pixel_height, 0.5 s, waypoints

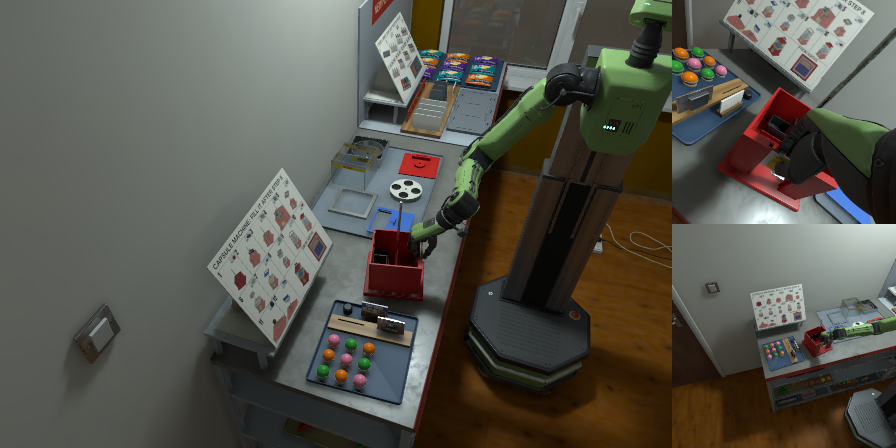R 244 1084 1041, 0 100 -6, -99 1 16, 4, tips 14 37 124, 22 56 126, 5 56 126, -10 43 56. Base. Camera 1210, -1 67 74, 100 2 0

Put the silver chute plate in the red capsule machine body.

R419266074500500500496t504527488i498484493m500488494r500499501 B500500500
